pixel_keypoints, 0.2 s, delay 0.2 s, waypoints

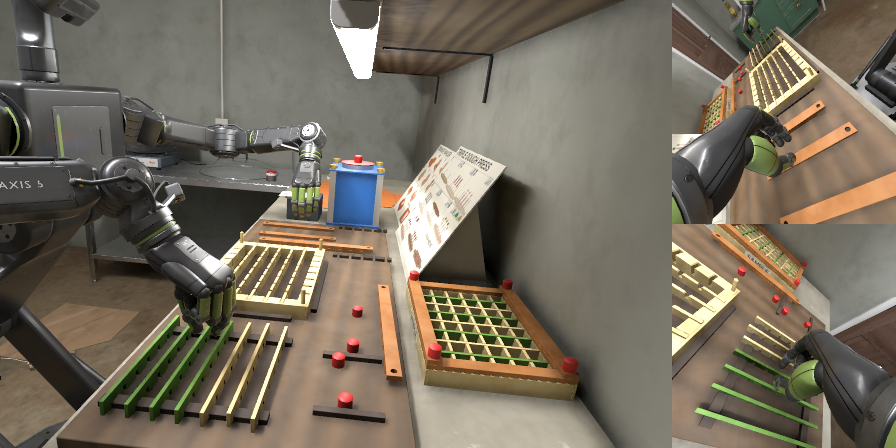R -184 147 586, -7 96 29, 99 10 -10, 4, tips 16 33 123, 16 60 124, 6 43 72, -10 40 64, -21 39 58. L -101 -36 1139, -7 96 28, 7 -27 96, 17, tips 15 -31 124, 21 -63 126, 5 -63 126, -13 -63 121, -27 -66 109. Base. Camera 1232, 7 -96 -28

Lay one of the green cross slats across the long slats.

R364559442356680445376685442t499498501i499502501m500500503r500500502l500500501 L465415500464478496462480503t500500500i500500500m500499500r500501500l500501500 B500500500
